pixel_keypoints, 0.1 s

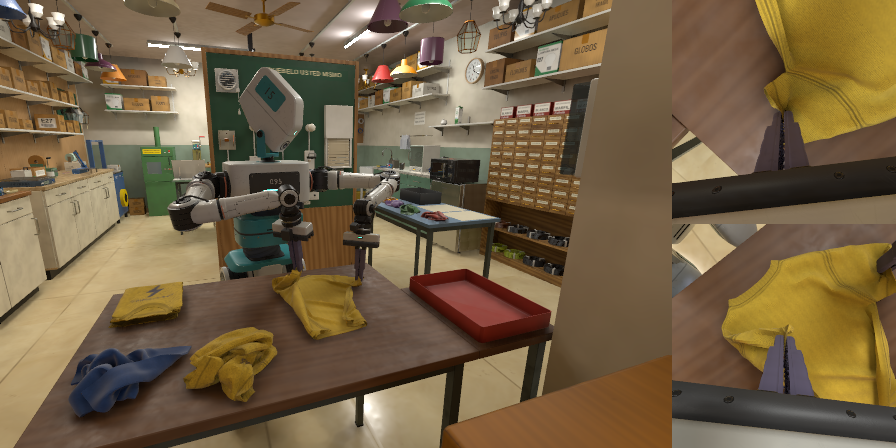R -130 147 1140, 8 91 41, 91 10 -41, 3. L 86 199 1231, -5 100 7, -96 -7 27, 3. Base. Camera 1306, 0 -97 -24

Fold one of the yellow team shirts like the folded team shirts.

R466521511466567509469567514 L524531500521578499524579501 B500500500
